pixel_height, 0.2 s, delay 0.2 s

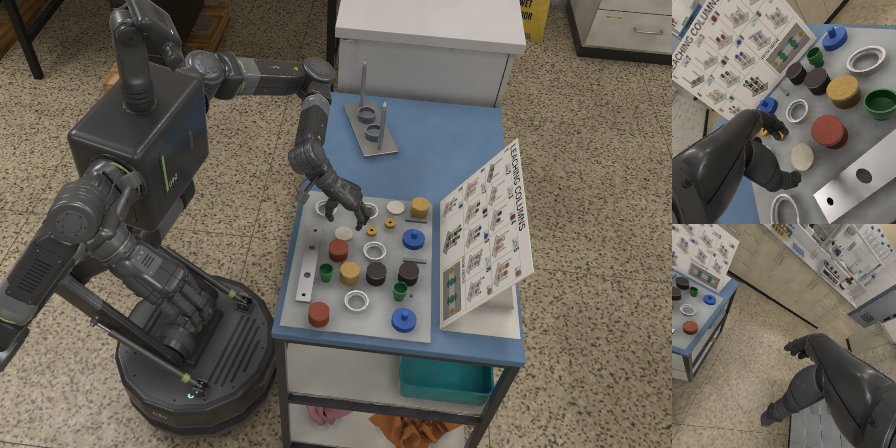R -238 857 561, 0 100 0, 95 0 -32, 96, tips 15 -12 123, 21 106 124, 4 106 125, -13 107 122, -28 104 102. L 66 1215 1055, 2 100 7, -96 0 27, 60, tips 15 -10 124, 24 -84 126, 6 -84 125, -10 -40 66, -21 -39 60. Base. Camera 1283, 3 76 65, 100 -3 0

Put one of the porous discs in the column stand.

R171301426500500500500 L343230027500500500501t500499500i500500500m500500500r500500499l500500500 B500500500
